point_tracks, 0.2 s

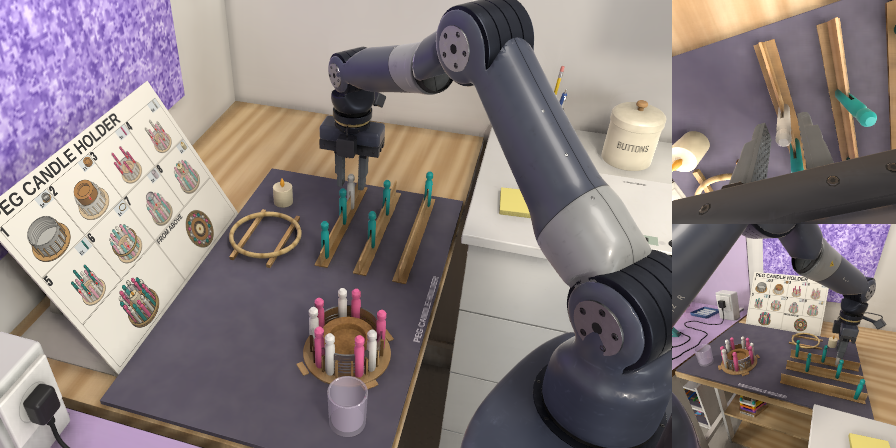R 29 -82 1257, 0 80 60, 96 18 -24, 30. Base. Camera 1567, -1 -80 -60
0: (351.4, 123.7, 1.184)
1: (337.8, 177.7, 1.263)
2: (363.1, 182.0, 1.251)
base: (0.000, 0.000, 0.000)

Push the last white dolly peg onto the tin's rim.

0: (351.4, 123.6, 1.184)
1: (342.9, 178.4, 1.260)
2: (358.1, 181.0, 1.253)
